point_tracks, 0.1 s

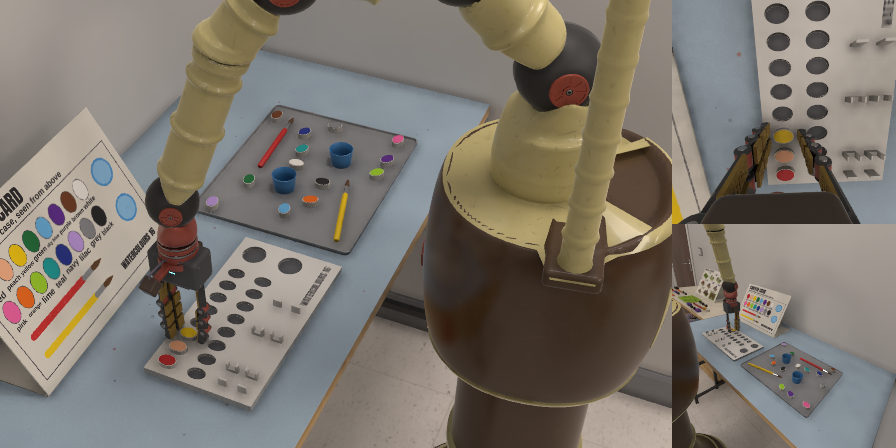R -250 175 1713, -1 76 65, 91 28 -31, 42. Base. Camera 1284, 1 -76 -65
0: (180.8, 274.9, 1.635)
1: (171.4, 320.5, 1.723)
2: (203.2, 331.9, 1.703)
base: (0.000, 0.000, 0.000)

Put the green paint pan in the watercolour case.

0: (180.4, 267.8, 1.627)
1: (170.9, 313.9, 1.715)
2: (202.8, 325.3, 1.696)
